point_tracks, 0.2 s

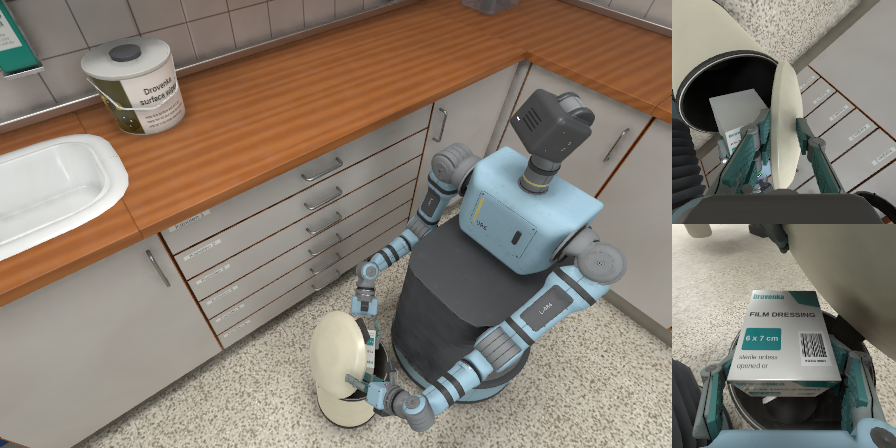R 80 382 1220, -9 99 -9, -99 -9 7, 87. L 57 433 1061, -57 1 82, -80 -22 -55, 30. Camera 1579, 0 -65 -76
0: (363.2, 304.5, 1.231)
1: (376.8, 344.2, 1.216)
2: (343.3, 340.5, 1.224)
10: (384.5, 394.2, 0.962)
11: (348.3, 378.5, 1.047)
12: (362.4, 378.5, 1.075)

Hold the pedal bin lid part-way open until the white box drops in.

0: (363.4, 304.7, 1.232)
1: (381.8, 345.0, 1.216)
2: (338.3, 340.1, 1.226)
10: (384.1, 394.1, 0.963)
11: (350.3, 378.7, 1.053)
12: (360.9, 378.6, 1.073)
